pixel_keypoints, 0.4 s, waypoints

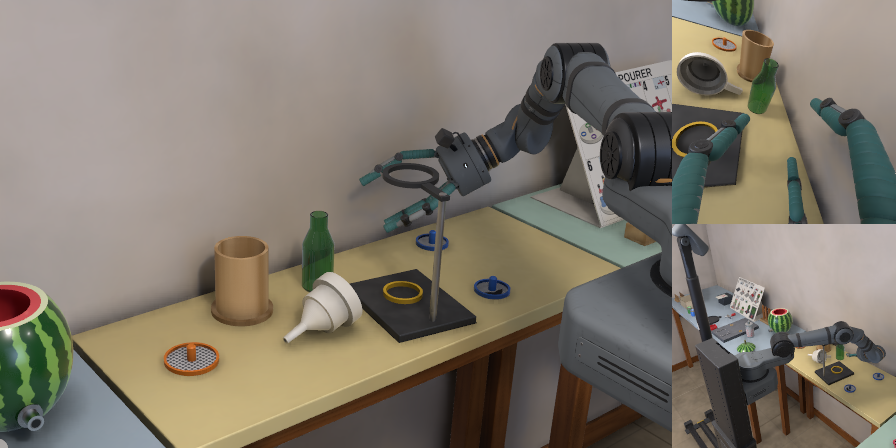R 80 -25 1739, -87 48 10, -49 -87 -5, 104. Base. Camera 813, 3 -91 -41

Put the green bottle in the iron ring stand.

R594427495554523478521441510 B500500500
